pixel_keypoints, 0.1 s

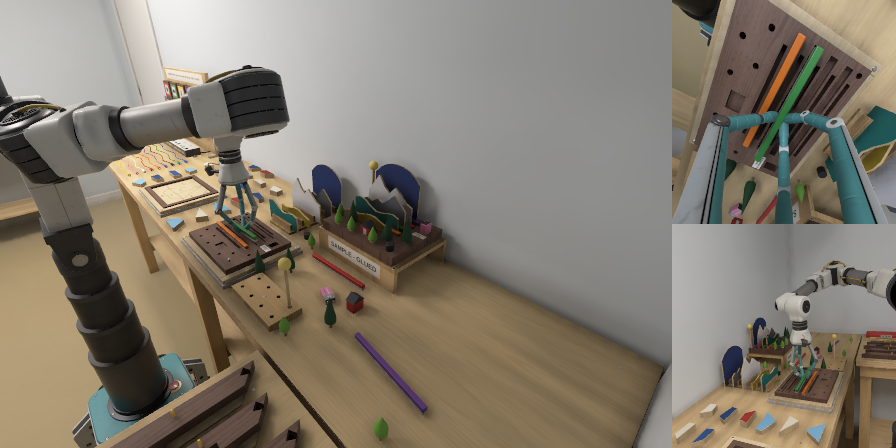R -274 10 1020, 5 89 45, 78 -32 54, 5, tips 0 -16 199, 6 2 198, -4 2 198. Base. Camera 554, -2 -88 -48

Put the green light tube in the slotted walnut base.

R400450502402508500412503505t499520493i494488495m510485493 B500500500
